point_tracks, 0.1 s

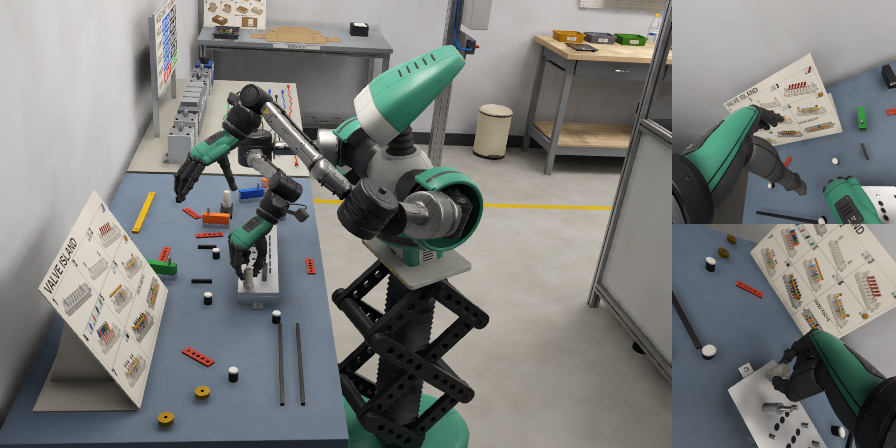R -207 117 1614, -7 90 43, -81 20 -55, 8, tips 16 30 124, 16 62 125, 6 45 69, -10 42 62, -22 41 56. L -278 -76 1476, -7 90 44, 91 -13 40, 96, tips 15 12 123, 21 -106 124, 4 -106 125, -13 -107 122, -28 -104 102. Base. Camera 897, 7 -90 -44
0: (247.8, 226.7, 1.563)
1: (252.4, 271.1, 1.622)
2: (241.8, 273.9, 1.607)
3: (0.016, 0.030, 0.124)
4: (0.016, 0.062, 0.125)
5: (0.006, 0.045, 0.069)
6: (-0.010, 0.042, 0.062)
7: (-0.022, 0.041, 0.056)
10: (205.1, 134.7, 1.424)
11: (232.0, 185.0, 1.500)
12: (179.1, 190.8, 1.453)
13: (0.015, 0.012, 0.123)
14: (0.021, -0.106, 0.124)
15: (0.004, -0.106, 0.125)
16: (-0.013, -0.107, 0.122)
17: (-0.028, -0.104, 0.102)
base: (0.000, 0.000, 0.000)

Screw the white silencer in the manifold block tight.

0: (248.1, 226.7, 1.563)
1: (253.9, 270.8, 1.623)
2: (241.0, 274.3, 1.605)
3: (0.014, 0.026, 0.124)
4: (0.016, 0.067, 0.125)
10: (205.4, 134.8, 1.424)
11: (232.2, 185.0, 1.500)
12: (179.3, 190.8, 1.453)
